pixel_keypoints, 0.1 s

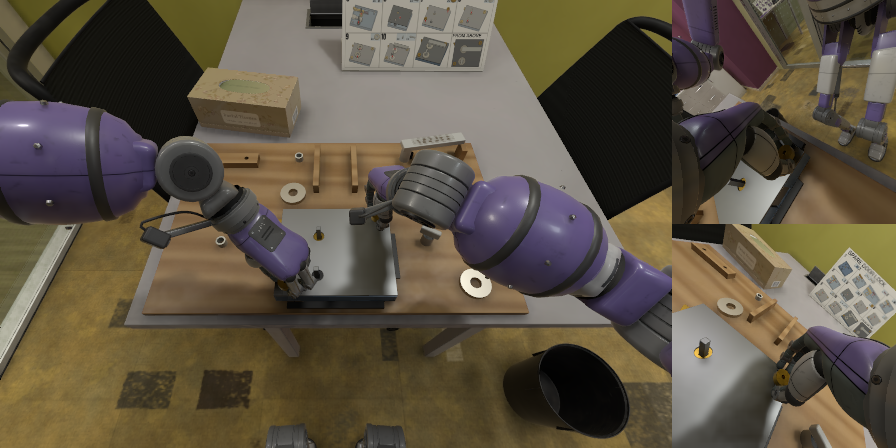R 77 -18 545, 1 53 84, -14 -84 53, 28, tips 15 25 124, 24 68 125, 6 68 125, -10 42 57. L -83 91 476, 0 53 85, -88 -40 24, 20, tips 15 -30 124, 24 -65 125, 6 -66 125, -10 -40 64. Base. Head 0 58. Camera 1246, 0 -53 -85

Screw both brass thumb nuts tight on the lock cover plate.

R551416498551499500533468497t500498500i500502500m500502500r500498506 L435530501444575501452592499t501491498i499505499m500505498r500500497 B500500500
